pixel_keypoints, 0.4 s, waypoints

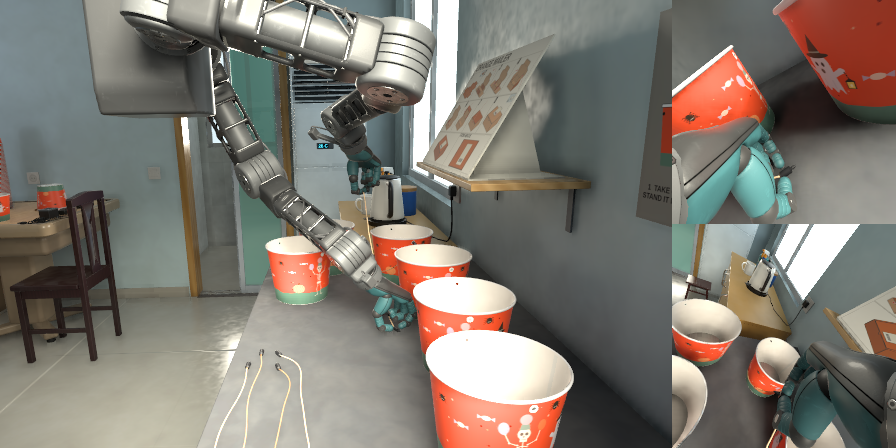R 65 -68 1128, 3 97 22, 55 -20 81, 0, tips 18 38 105, 19 54 107, 7 45 63, -10 43 56. L 133 242 1017, 3 98 22, -91 11 -41, 5, tips 17 -32 106, 18 -61 108, 6 -44 74, -10 -40 66. Base. Camera 453, -2 -98 -21

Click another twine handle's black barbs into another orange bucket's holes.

R524385500t501514494i505481481m500500500r500500500 L558584501551662499563658502t500500500i499498502m500500500r500500501 B500500500
